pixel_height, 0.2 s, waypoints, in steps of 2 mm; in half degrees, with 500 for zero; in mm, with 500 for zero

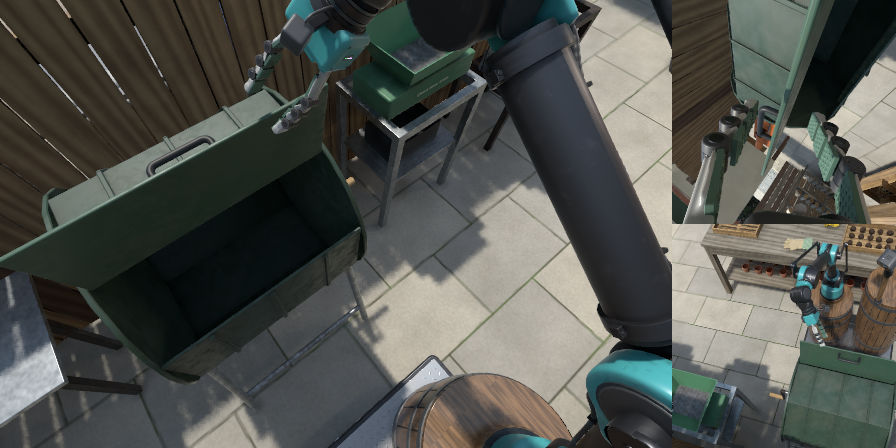R -100 340 385, -63 78 0, 55 44 -71, 57. Camera 1693, -2 88 48, 100 2 0

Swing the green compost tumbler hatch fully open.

R289085692509500508513
